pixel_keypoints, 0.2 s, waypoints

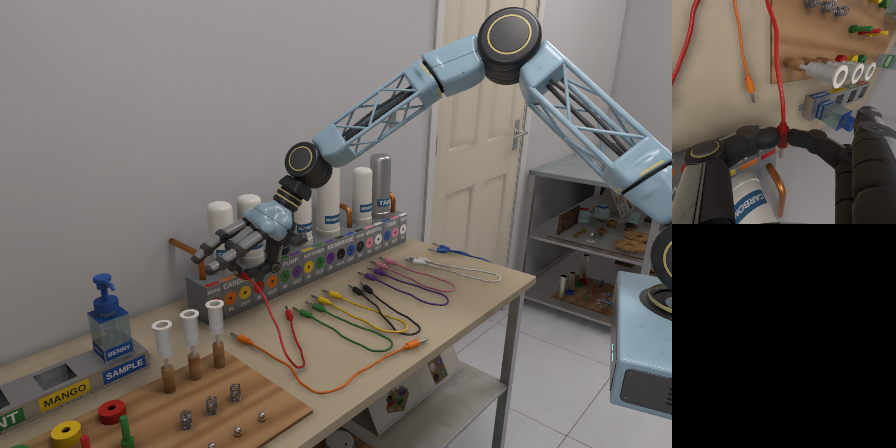R -205 110 1096, -53 85 -2, -55 -36 -75, 7, tips 0 -18 157, 30 103 173, 0 13 160, -30 96 176. Base. Camera 1415, 0 -95 -33

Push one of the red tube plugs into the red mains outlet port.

R431533528400601514394595520t500522485i500506496m500465472r500500500 B500500500
